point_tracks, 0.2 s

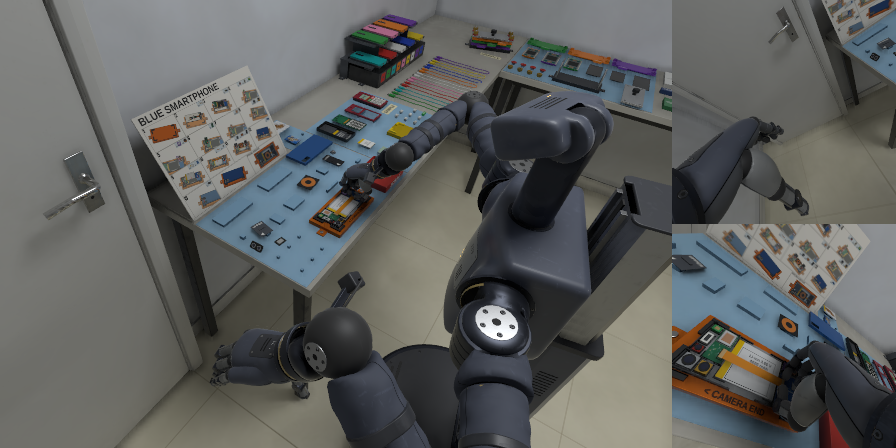R 50 -79 1211, -11 71 70, -78 -50 38, 2, tips 18 34 106, 19 57 108, 7 44 65, -10 41 58, -21 41 53. L -102 223 597, -6 72 69, 93 30 -23, 96, tips 15 12 123, 21 -106 124, 4 -106 125, -13 -107 122, -28 -104 102. Base. Camera 800, 7 -72 -69
0: (357.9, 163.9, 1.127)
1: (354.9, 198.2, 1.207)
2: (349.0, 194.8, 1.215)
3: (0.018, 0.034, 0.106)
4: (0.019, 0.057, 0.108)
5: (0.007, 0.044, 0.065)
6: (-0.010, 0.041, 0.058)
7: (-0.021, 0.041, 0.053)
10: (260.8, 331.5, 0.514)
11: (301.6, 390.5, 0.584)
12: (231.6, 359.9, 0.610)
13: (0.015, 0.012, 0.123)
14: (0.021, -0.106, 0.124)
15: (0.004, -0.106, 0.125)
16: (-0.013, -0.107, 0.122)
17: (-0.028, -0.104, 0.102)
base: (0.000, 0.000, 0.000)

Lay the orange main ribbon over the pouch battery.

0: (358.0, 163.8, 1.127)
1: (354.6, 198.0, 1.207)
2: (349.3, 194.8, 1.215)
4: (0.019, 0.056, 0.108)
6: (-0.010, 0.041, 0.059)
10: (260.6, 331.5, 0.514)
11: (301.4, 390.6, 0.584)
12: (231.5, 359.9, 0.610)
